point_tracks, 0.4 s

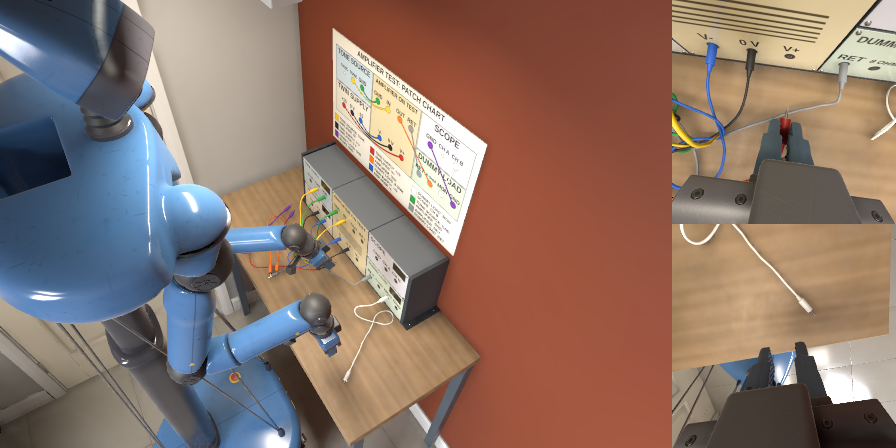R -21 337 1266, 12 61 79, 52 64 -57, 26. L -24 129 1515, 43 41 81, 47 66 -59, 11. Base. Camera 1318, 0 -67 -74
0: (320.9, 326.9, 1.172)
1: (323.1, 339.2, 1.279)
2: (331.5, 352.4, 1.253)
10: (310.4, 249.0, 1.418)
11: (329.9, 265.6, 1.506)
12: (325.5, 259.0, 1.524)
base: (0.000, 0.000, 0.000)

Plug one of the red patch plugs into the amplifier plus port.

0: (321.0, 326.9, 1.172)
1: (323.1, 339.2, 1.279)
2: (331.5, 352.3, 1.253)
10: (325.6, 249.8, 1.459)
11: (342.8, 264.0, 1.552)
12: (339.6, 259.9, 1.563)
